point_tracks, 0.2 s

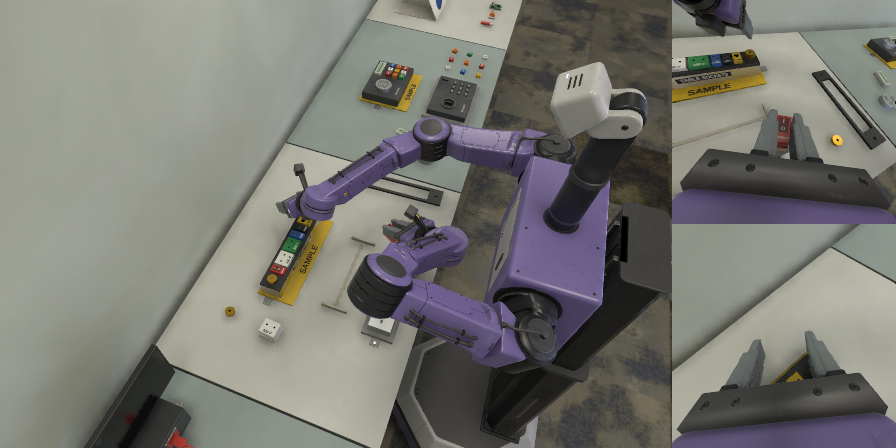R -127 -62 1388, -42 -5 91, 81 -46 35, 57. L 147 9 1305, -53 -20 82, 78 -50 38, 20. Base. Camera 1178, 1 -59 -80
0: (305.3, 201.3, 1.279)
1: (277.8, 207.0, 1.375)
2: (301.1, 194.6, 1.402)
10: (421.4, 236.7, 1.206)
11: (396.4, 222.7, 1.312)
12: (385.2, 230.5, 1.297)
base: (0.000, 0.000, 0.000)

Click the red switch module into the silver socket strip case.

0: (305.0, 202.0, 1.277)
1: (277.5, 207.6, 1.372)
2: (300.9, 195.2, 1.399)
10: (421.4, 237.3, 1.205)
11: (394.9, 224.1, 1.310)
12: (386.4, 229.9, 1.298)
base: (-0.004, 0.000, 0.058)
